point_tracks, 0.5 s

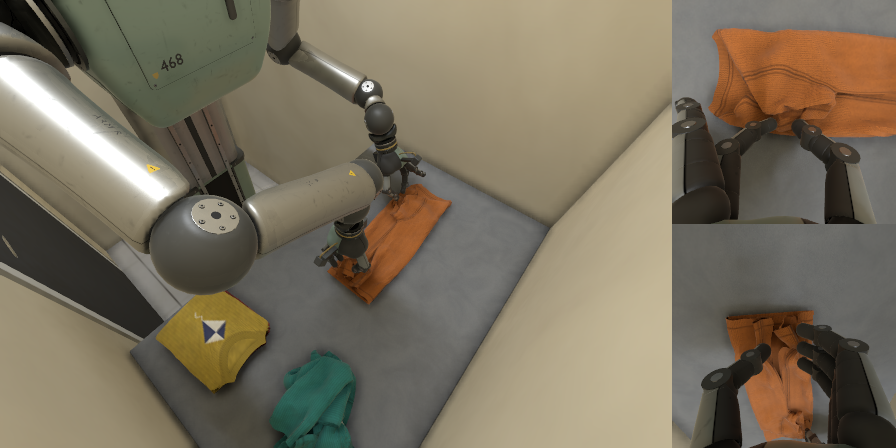R 29 94 791, 1 57 82, -75 -54 38, 29, tips 0 -24 145, 23 23 147, 0 23 146, -23 23 146. L 189 -95 957, 34 75 57, -66 62 -42, 16, tips 0 18 145, 23 -95 135, 0 -16 146, -23 -103 129. Base. Camera 785, -2 -57 -82
0: (347.6, 235.0, 0.692)
1: (354.5, 266.9, 0.781)
2: (339.1, 255.3, 0.800)
3: (0.000, -0.024, 0.145)
4: (0.023, 0.023, 0.147)
5: (0.000, 0.023, 0.146)
6: (-0.023, 0.023, 0.146)
10: (388.7, 156.4, 0.889)
11: (394.8, 194.6, 0.950)
12: (401.7, 187.7, 0.965)
13: (0.000, 0.018, 0.145)
14: (0.023, -0.095, 0.135)
15: (0.000, -0.016, 0.146)
16: (-0.023, -0.103, 0.129)
base: (0.000, 0.000, 0.000)

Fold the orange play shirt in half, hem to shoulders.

0: (351.8, 240.1, 0.679)
1: (360.2, 271.3, 0.770)
2: (340.4, 260.7, 0.786)
3: (0.000, -0.027, 0.145)
4: (0.023, 0.026, 0.147)
5: (0.000, 0.026, 0.146)
6: (-0.023, 0.026, 0.146)
10: (384.8, 155.9, 0.873)
11: (389.2, 197.4, 0.927)
12: (401.3, 186.3, 0.950)
13: (0.000, 0.028, 0.145)
14: (0.023, -0.100, 0.131)
15: (0.000, -0.028, 0.146)
